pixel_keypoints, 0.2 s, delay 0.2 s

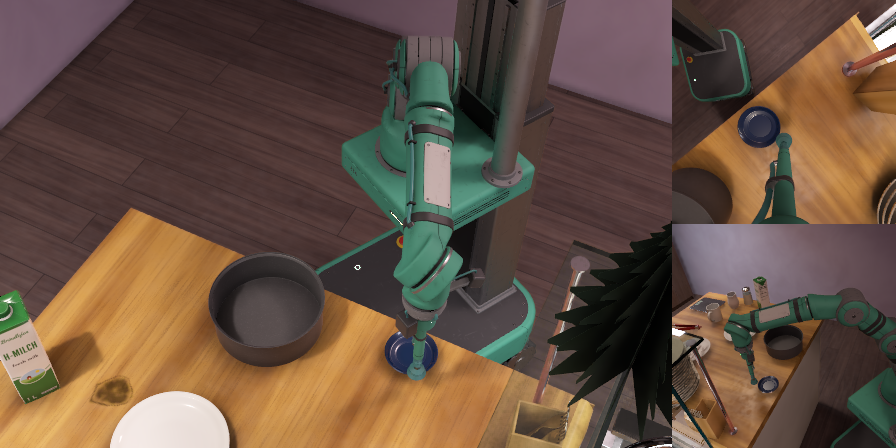R 139 257 1679, 1 63 78, 55 65 -53, 40. Camera 2477, -1 -63 -78

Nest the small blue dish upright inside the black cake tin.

R578628525571679518578690530
